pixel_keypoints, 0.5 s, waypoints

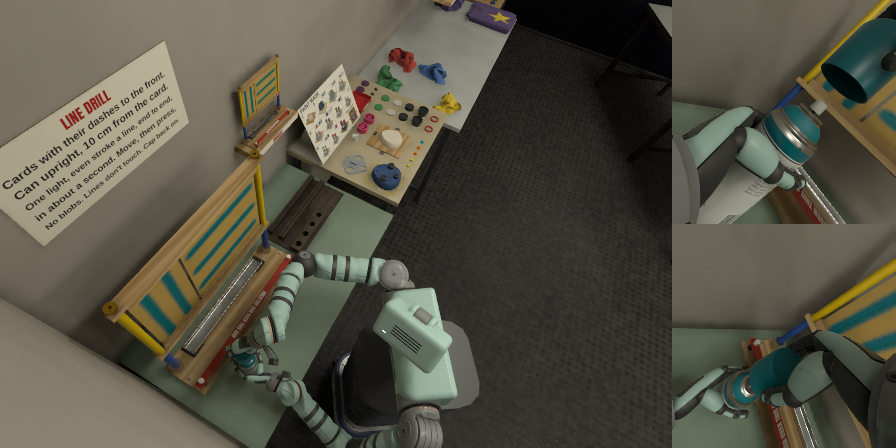R -288 405 1174, -9 53 84, -99 5 -14, 49, tips 13 10 104, 18 72 105, 3 72 105. L -310 455 1289, -46 -79 40, 88 -35 31, 57, tips 6 -3 104, 15 -84 106, 5 -61 105. Base. Camera 1481, 10 -54 -84

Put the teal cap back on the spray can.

R404677508417690506400693508t503532491i499478496m501487497 L423746501418690499401702503t503471499i498516502m500505498 B500500500
